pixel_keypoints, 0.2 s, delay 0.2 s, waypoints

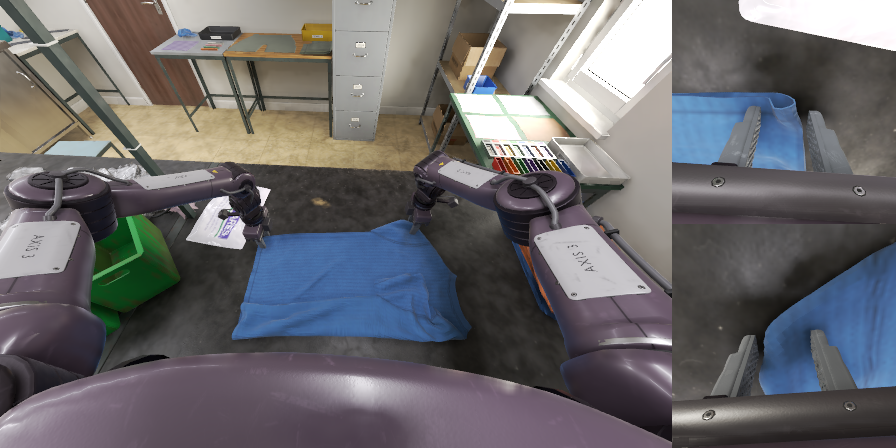R 280 5 823, 0 59 81, -8 81 -59, 44. L -252 55 790, 0 59 81, 8 -81 58, 38. Base. Head 4 54. Camera 687, 0 -59 -81

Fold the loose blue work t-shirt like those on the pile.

R584471506573491505575513506 L418492504430514499427531506 B500500500 E499496
